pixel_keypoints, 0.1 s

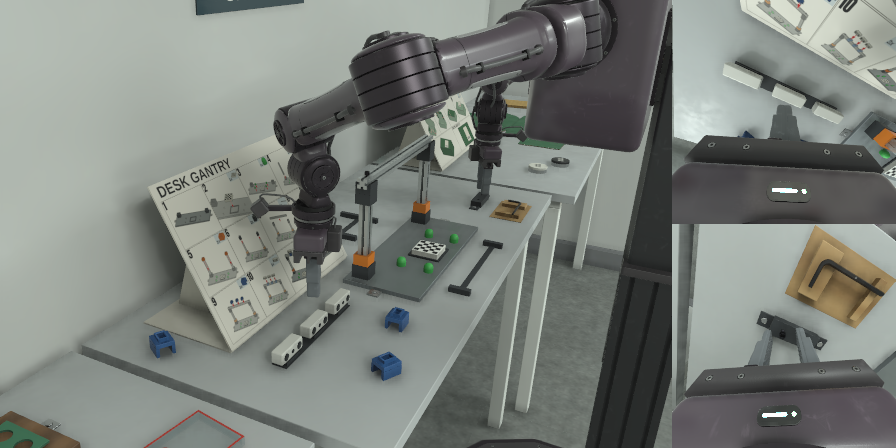R 395 -99 1753, -1 92 39, 5 39 -92, 34. L -38 109 1098, -1 92 39, 13 -38 91, 0. Base. Camera 1399, 2 -92 -39

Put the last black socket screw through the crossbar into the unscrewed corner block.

R650379500644442491646446509 L477497500478591500476599500 B500500500
